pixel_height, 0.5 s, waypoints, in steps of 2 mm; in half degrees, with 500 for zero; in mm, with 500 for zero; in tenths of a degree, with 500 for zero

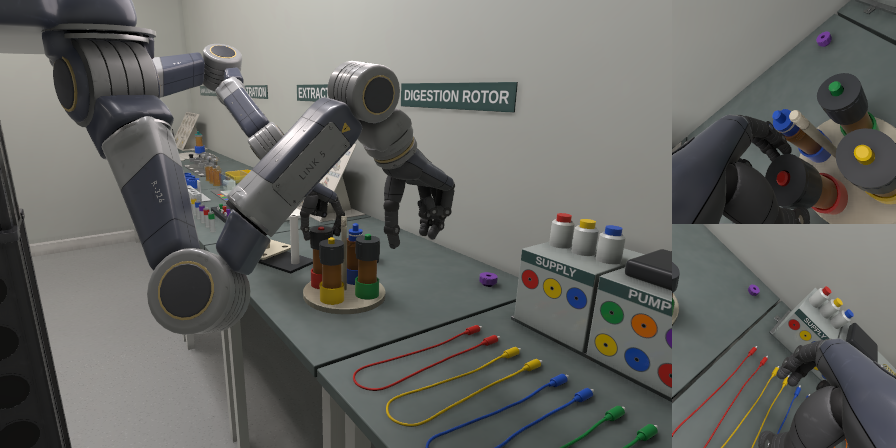R 112 213 655, 0 100 0, 78 0 62, 57, tips 15 10 124, 24 83 125, 6 83 125, -10 40 66, -21 39 60. L -35 321 1003, 0 100 -1, -85 -1 -52, 57, tips 15 -10 124, 24 -82 125, 6 -83 125, -10 -40 60, -22 -40 55. Base. Camera 1245, 0 29 96, 100 1 0

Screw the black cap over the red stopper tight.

R412233516500500500499t500500500i501500500m500500500r500500500l500500500 L321231462501377501500t500500500i500500500m500500500r500500505l501502504 B500500500
